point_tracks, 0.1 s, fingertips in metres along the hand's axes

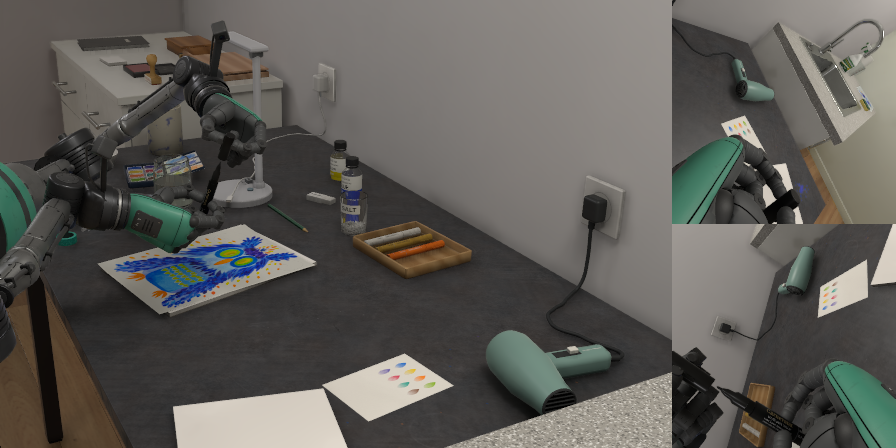R -187 -34 1334, 54 -28 79, 74 60 -30, 1, tips 18 35 105, 19 57 108, 6 45 63, -10 42 56, -22 42 51. L -156 -108 1266, -18 52 -83, -93 -38 -3, 2, tips 18 -34 106, 18 -57 108, 6 -45 63, -10 -43 56, -22 -42 51. Camera 666, 1 -93 -38
0: (154.6, 222.7, 1.239)
1: (205.8, 196.4, 1.337)
2: (215.6, 204.7, 1.331)
3 thumb: (0.018, 0.035, 0.105)
4 index: (0.019, 0.057, 0.108)
5 middle: (0.006, 0.045, 0.063)
6 ring: (-0.010, 0.042, 0.056)
7 little: (-0.022, 0.042, 0.051)
10: (247.7, 112.0, 1.366)
11: (218.1, 144.3, 1.266)
12: (232.4, 150.1, 1.267)
13 thumb: (0.018, -0.034, 0.106)
14 index: (0.018, -0.057, 0.108)
15 middle: (0.006, -0.045, 0.063)
16 ring: (-0.010, -0.043, 0.056)
17 little: (-0.022, -0.042, 0.051)

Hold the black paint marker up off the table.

0: (154.8, 222.3, 1.239)
1: (206.2, 196.3, 1.337)
2: (215.6, 204.2, 1.331)
3 thumb: (0.020, 0.049, 0.099)
4 index: (0.022, 0.042, 0.098)
6 ring: (-0.011, 0.043, 0.056)
7 little: (-0.022, 0.042, 0.050)
10: (247.3, 113.0, 1.367)
11: (218.7, 145.1, 1.266)
12: (231.8, 150.4, 1.267)
13 thumb: (0.019, -0.047, 0.099)
14 index: (0.022, -0.041, 0.097)
16 ring: (-0.011, -0.044, 0.055)
17 little: (-0.022, -0.041, 0.051)
